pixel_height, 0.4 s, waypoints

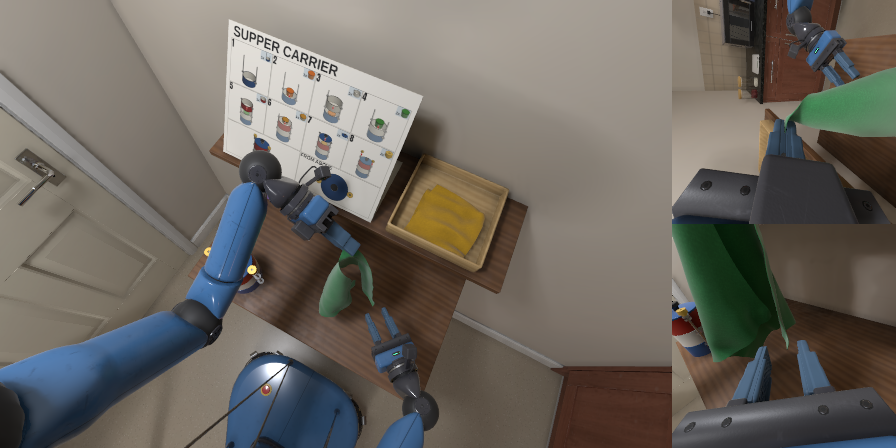R 118 853 114, -32 32 89, 94 0 34, 34. L 39 609 215, 75 46 -48, -37 88 29, 2. Base. Camera 1037, 2 92 40, 100 -2 0

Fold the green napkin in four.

R375312181 L350246428500500500501 B500500500
